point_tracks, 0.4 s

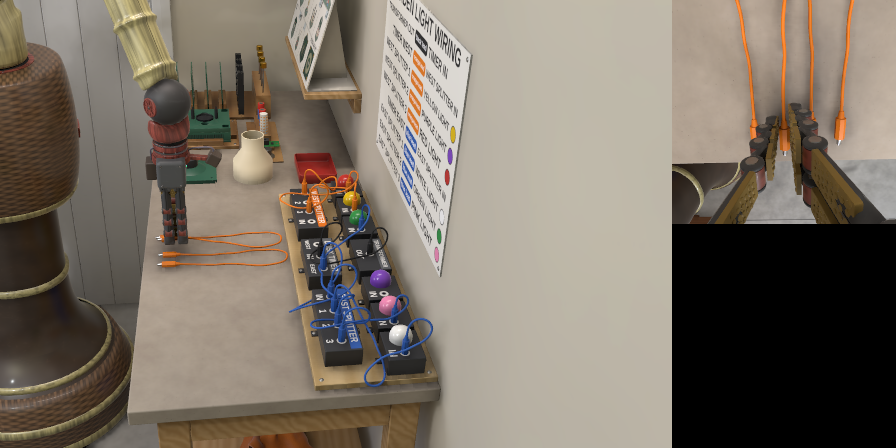R -317 17 1499, -6 85 52, 16 53 -84, 10. Base. Camera 831, 5 -86 -51
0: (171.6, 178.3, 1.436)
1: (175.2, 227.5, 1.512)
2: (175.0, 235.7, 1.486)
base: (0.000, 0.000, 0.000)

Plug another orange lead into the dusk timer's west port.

0: (179.1, 158.6, 1.379)
1: (201.0, 202.6, 1.468)
2: (201.3, 211.5, 1.448)
